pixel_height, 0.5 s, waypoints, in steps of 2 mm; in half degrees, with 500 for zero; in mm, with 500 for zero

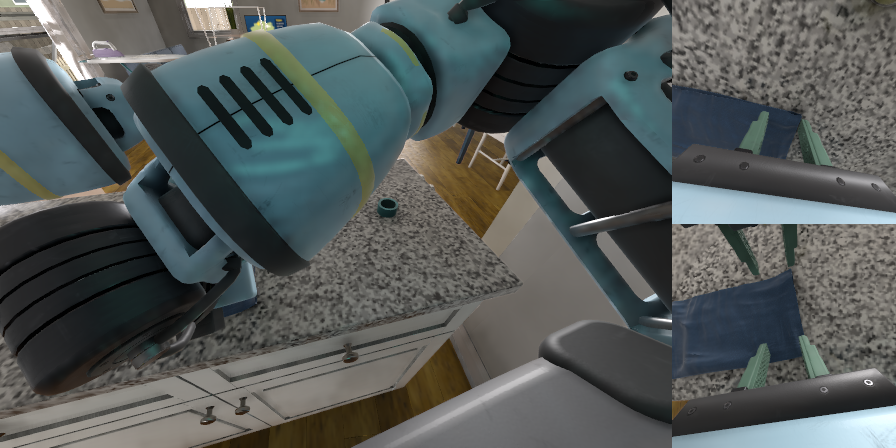R -157 286 167, -17 85 49, 95 0 32, 42. L -192 285 291, 0 100 0, 95 0 31, 42. Camera 1253, 0 69 73, 100 0 0

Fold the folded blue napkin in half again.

R231300468500500500500 L232244467
